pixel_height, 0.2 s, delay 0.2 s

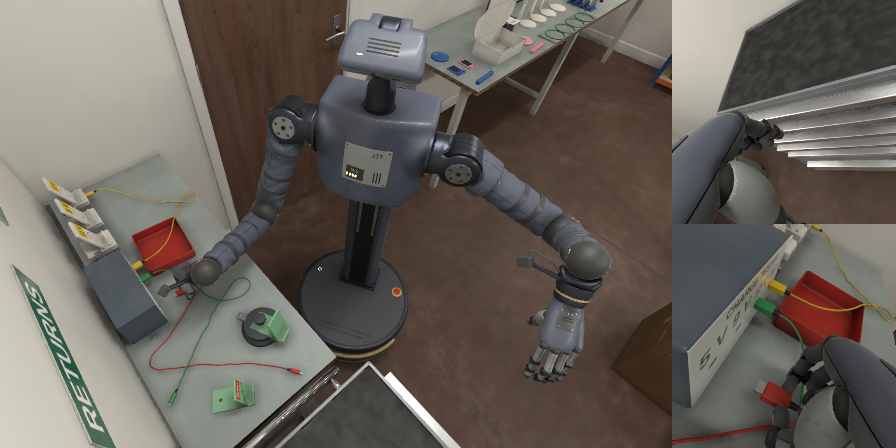R -418 1057 538, -18 97 -16, -65 0 76, 6, tips 18 32 107, 18 60 109, 7 46 62, -10 43 55, -22 42 50. L 441 785 284, 0 100 0, 31 0 95, 96, tips 15 12 123, 21 -106 124, 4 -106 125, -13 -107 122, -28 -104 102. Base. Camera 1107, 3 79 61, 100 -4 0

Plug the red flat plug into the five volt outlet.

R181291041501503500494t500509495i503487492m500500501r500500499l501500500 L531346322 B500500500
